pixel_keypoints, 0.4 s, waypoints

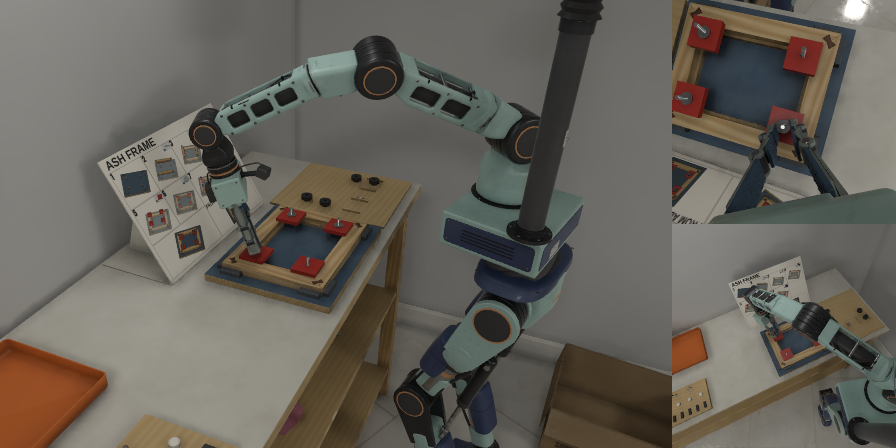R -187 40 1321, 24 82 53, 15 51 -85, 22. Base. Camera 772, 4 -86 -50

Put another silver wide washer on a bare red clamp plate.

R399459501416517506416536496 B500500500
